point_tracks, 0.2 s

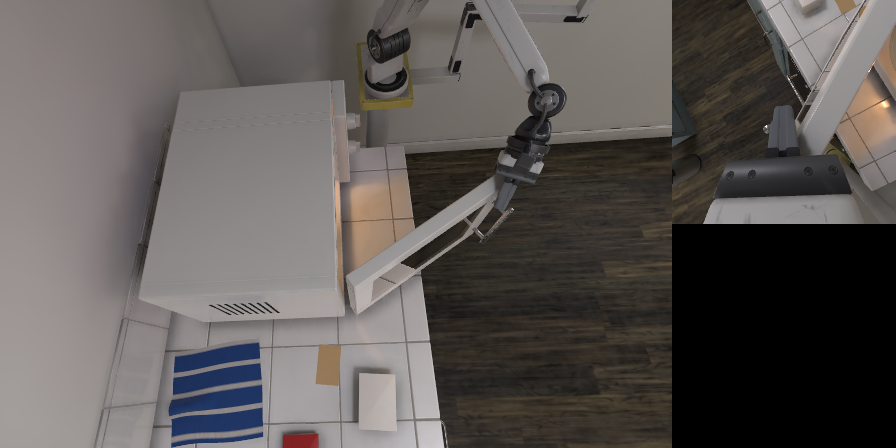R 318 -41 663, -20 88 44, -93 -31 21, 0. Camera 898, -7 -41 -91
0: (528.0, 140.4, 0.610)
1: (505.7, 203.2, 0.661)
2: (495.0, 200.1, 0.665)

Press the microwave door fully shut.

0: (512.1, 123.8, 0.627)
1: (484.6, 184.5, 0.680)
2: (474.8, 180.3, 0.686)
